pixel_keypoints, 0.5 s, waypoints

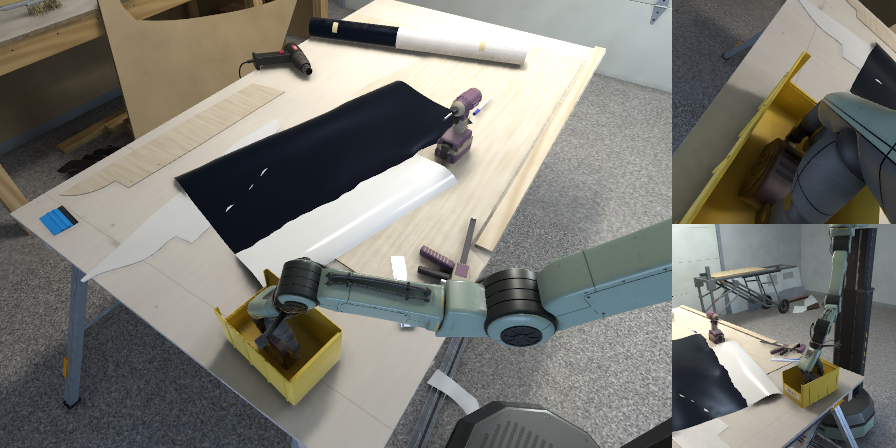R -123 248 900, 16 78 61, -72 -33 61, 59, tips 19 7 149, 20 115 151, 8 54 76, -14 51 67. Camera 892, 0 -68 -73

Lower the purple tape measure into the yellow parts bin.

R427611489455682486429651493t500490500i500506499m500500504r500499503
